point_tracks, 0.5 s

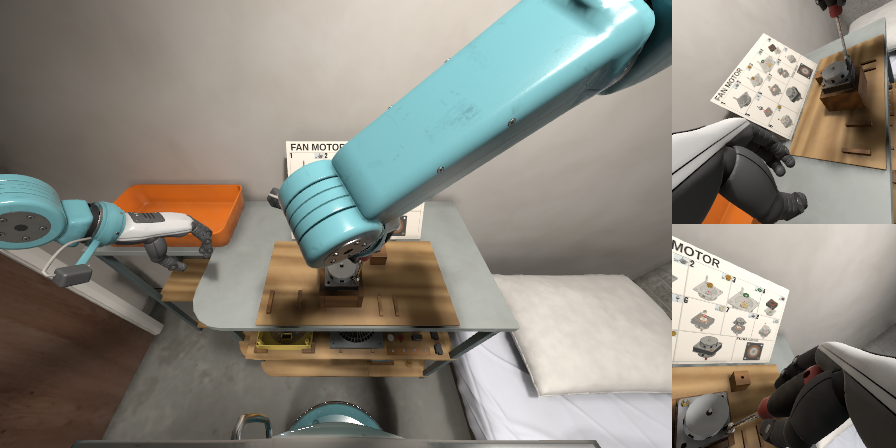R 53 43 393, -4 58 81, 74 -53 42, 37, tips 15 21 124, 23 74 125, 6 73 125. L -287 68 448, 1 69 73, -64 56 -52, 31, tips 15 -24 124, 24 -70 125, 6 -70 125. Base. Head 0 47. Camera 576, 0 -68 -73
0: (379.1, 202.1, 0.296)
1: (353.7, 256.9, 0.381)
2: (376.1, 238.2, 0.405)
3: (0.015, 0.021, 0.124)
4: (0.023, 0.074, 0.125)
5: (0.006, 0.073, 0.125)
10: (156.5, 213.9, 0.361)
11: (178.8, 265.2, 0.435)
12: (203.7, 248.9, 0.462)
13: (0.015, -0.024, 0.124)
14: (0.024, -0.070, 0.125)
15: (0.006, -0.070, 0.125)
base: (0.000, 0.000, 0.000)
head: (0.000, 0.823)

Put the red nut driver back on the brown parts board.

0: (379.7, 203.3, 0.297)
1: (356.0, 256.2, 0.384)
2: (375.1, 240.2, 0.405)
3: (0.015, 0.025, 0.124)
4: (0.023, 0.070, 0.125)
5: (0.006, 0.068, 0.125)
10: (156.4, 213.8, 0.361)
11: (178.8, 265.1, 0.435)
12: (203.6, 248.9, 0.461)
head: (0.002, 0.824)
